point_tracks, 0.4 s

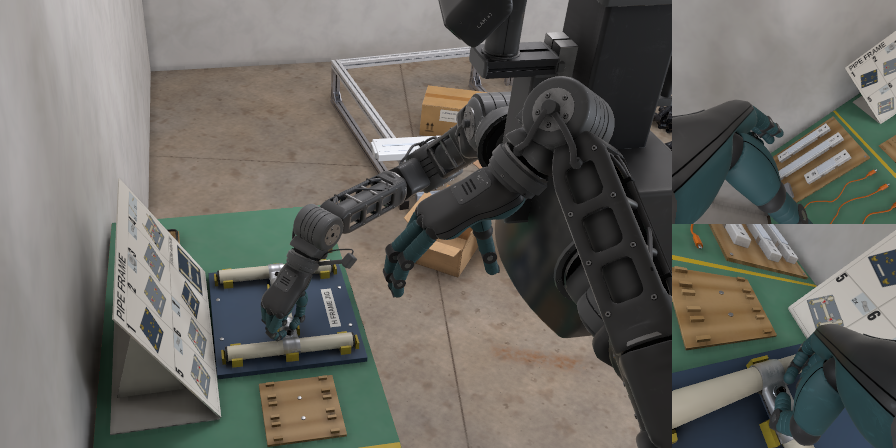R -96 214 1516, -2 80 59, -66 44 -62, 5, tips 17 33 106, 18 61 107, 6 43 74, -10 41 66. L 123 52 889, -3 81 58, 99 -7 15, 96, tips 15 12 123, 21 -106 124, 4 -106 125, -13 -107 122. Base. Camera 1848, 2 -82 -58
0: (285.3, 286.0, 1.445)
1: (290.5, 329.1, 1.524)
2: (281.8, 335.7, 1.509)
3: (0.017, 0.033, 0.106)
4: (0.018, 0.061, 0.107)
5: (0.006, 0.043, 0.074)
6: (-0.010, 0.041, 0.066)
10: (454.5, 180.1, 0.819)
11: (490.5, 264.6, 0.897)
12: (392.9, 273.0, 0.880)
13: (0.015, 0.012, 0.123)
14: (0.021, -0.106, 0.124)
15: (0.004, -0.106, 0.125)
16: (-0.013, -0.107, 0.122)
base: (0.000, 0.000, 0.000)

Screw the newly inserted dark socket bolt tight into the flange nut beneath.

0: (286.6, 286.5, 1.445)
1: (291.6, 330.1, 1.523)
2: (283.2, 336.7, 1.507)
3: (0.018, 0.033, 0.106)
5: (0.006, 0.044, 0.074)
6: (-0.010, 0.040, 0.065)
10: (455.3, 180.5, 0.818)
11: (491.5, 265.1, 0.896)
12: (393.8, 273.6, 0.879)
